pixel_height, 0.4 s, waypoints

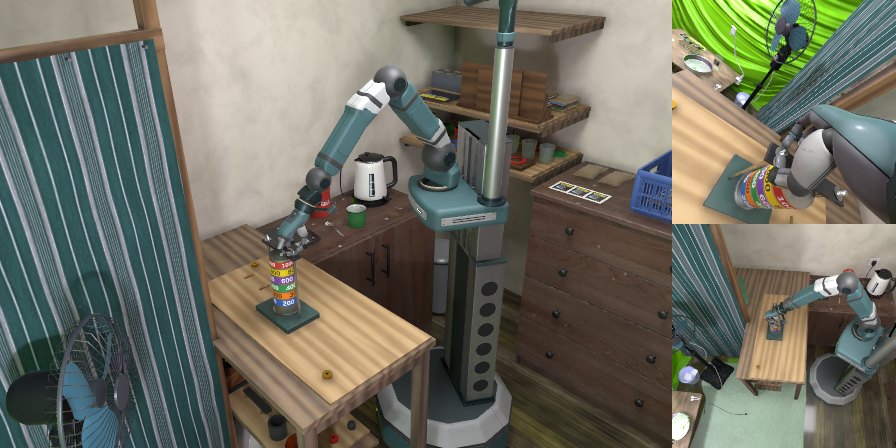R -170 853 1444, 0 100 0, -84 0 -54, 7, tips 18 30 107, 18 61 108, 6 45 62. Base. Camera 1116, -2 46 89, 100 5 0

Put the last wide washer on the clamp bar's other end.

R292255258500500500493t500506497i501493497m500500500 B500500500
